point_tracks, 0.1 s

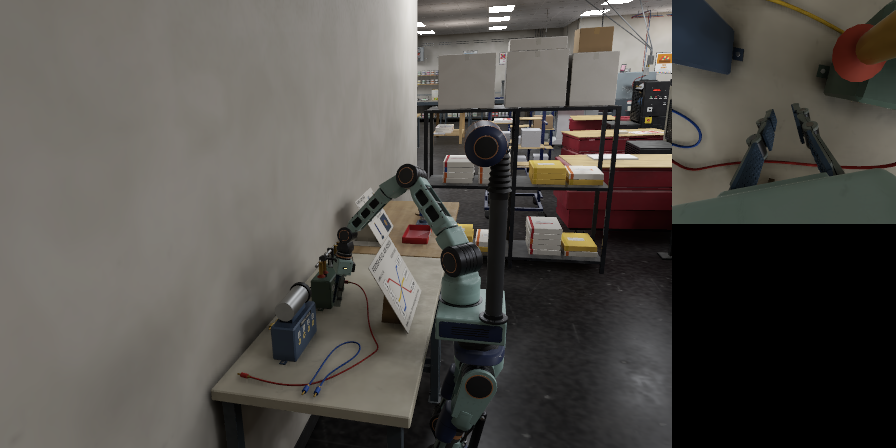R 4 311 2128, -15 97 21, -18 -24 95, 30. Base. Camera 1819, -4 -96 -27
0: (340.3, 271.0, 2.102)
1: (337.0, 300.9, 2.104)
2: (334.8, 296.3, 2.151)
base: (0.000, 0.000, 0.000)

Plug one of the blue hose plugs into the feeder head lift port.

0: (338.3, 275.5, 2.055)
1: (335.5, 306.2, 2.053)
2: (331.9, 301.6, 2.100)
